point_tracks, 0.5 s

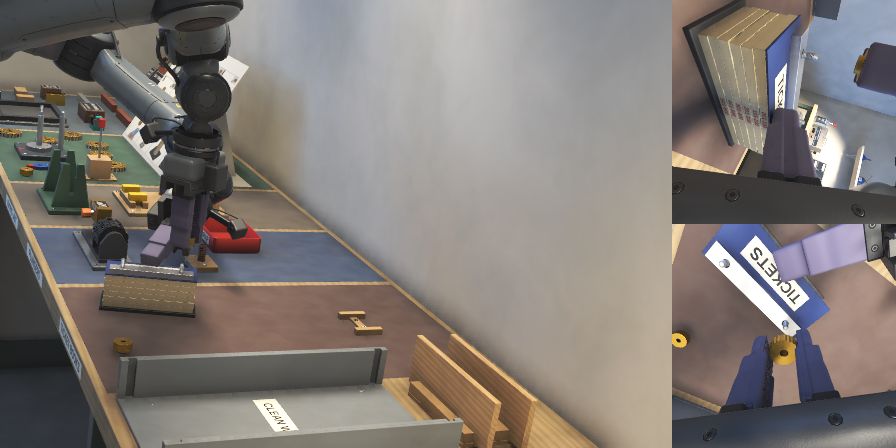R -215 17 1467, -15 95 28, 39 -20 90, 24. L -273 48 1519, -29 54 -79, 6 -81 -58, 0. Base. Camera 577, 15 -95 -28
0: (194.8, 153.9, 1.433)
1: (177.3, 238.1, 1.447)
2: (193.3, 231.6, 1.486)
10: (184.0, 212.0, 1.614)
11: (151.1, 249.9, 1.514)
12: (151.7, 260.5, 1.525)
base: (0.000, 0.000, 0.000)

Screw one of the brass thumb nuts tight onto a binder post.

0: (194.3, 152.8, 1.436)
1: (181.7, 235.2, 1.460)
2: (188.0, 232.0, 1.478)
10: (183.6, 214.1, 1.615)
11: (150.8, 252.2, 1.515)
12: (151.4, 262.8, 1.527)
